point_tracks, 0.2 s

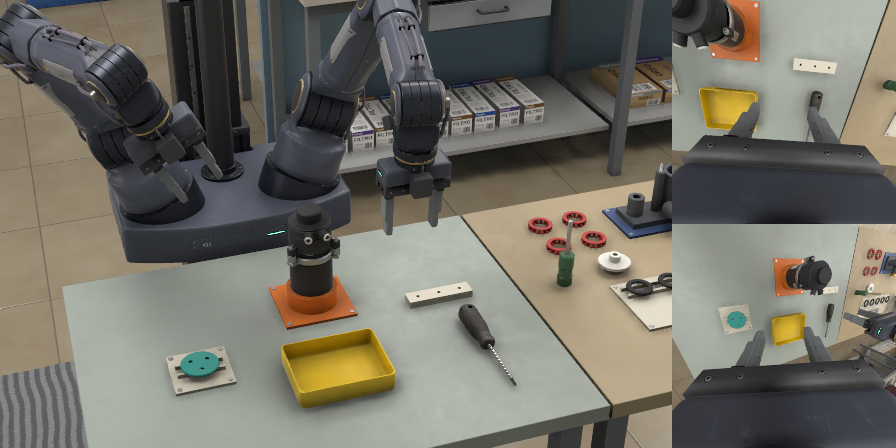R -214 -65 1695, 44 66 61, 82 -57 1, 55. L 122 -3 1796, -1 81 59, 95 -17 25, 68. Base. Camera 1146, -2 -85 -52
0: (154.7, 125.7, 1.622)
1: (177.1, 194.6, 1.694)
2: (216.8, 167.2, 1.695)
10: (413.4, 159.6, 1.725)
11: (434.5, 216.6, 1.807)
12: (384.3, 225.8, 1.785)
base: (0.000, 0.000, 0.000)

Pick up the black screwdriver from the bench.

0: (176.1, 124.3, 1.605)
1: (208.6, 189.5, 1.680)
2: (244.6, 157.1, 1.675)
10: (438.0, 182.6, 1.726)
11: (457.8, 237.4, 1.810)
12: (407.9, 247.1, 1.788)
